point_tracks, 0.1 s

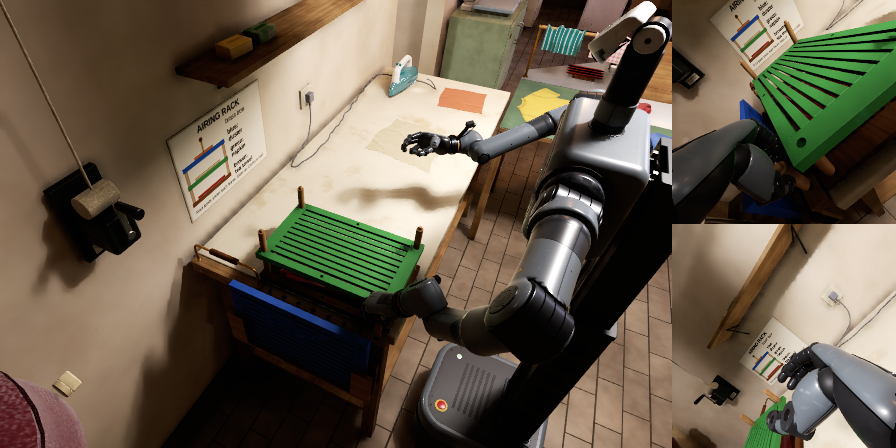R 251 -241 1376, -69 49 -53, -72 -48 50, 40, tips 17 18 123, 26 75 124, 6 75 125, -13 40 66. L 114 251 1112, 0 72 69, 86 35 -37, 11, tips 16 -33 123, 25 -61 125, 6 -60 124, -14 -43 56. Base. Camera 1885, 0 -72 -69
0: (433.6, 134.4, 1.440)
1: (420.1, 152.3, 1.361)
2: (405.1, 145.0, 1.391)
3: (0.017, 0.018, 0.123)
4: (0.026, 0.075, 0.124)
5: (0.006, 0.075, 0.125)
6: (-0.013, 0.040, 0.066)
10: (382.2, 290.8, 1.029)
11: (383.7, 321.6, 1.106)
12: (373.2, 316.5, 1.118)
13: (0.016, -0.033, 0.123)
14: (0.025, -0.061, 0.125)
15: (0.006, -0.060, 0.124)
16: (-0.014, -0.043, 0.056)
base: (0.000, 0.000, 0.000)

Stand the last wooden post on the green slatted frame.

0: (433.7, 134.4, 1.440)
1: (420.2, 152.3, 1.361)
2: (405.1, 145.0, 1.391)
4: (0.026, 0.074, 0.124)
10: (382.1, 287.5, 1.021)
11: (381.8, 317.9, 1.100)
12: (374.9, 314.5, 1.107)
13: (0.019, -0.054, 0.116)
14: (0.024, -0.049, 0.120)
15: (0.006, -0.051, 0.120)
16: (-0.013, -0.043, 0.056)
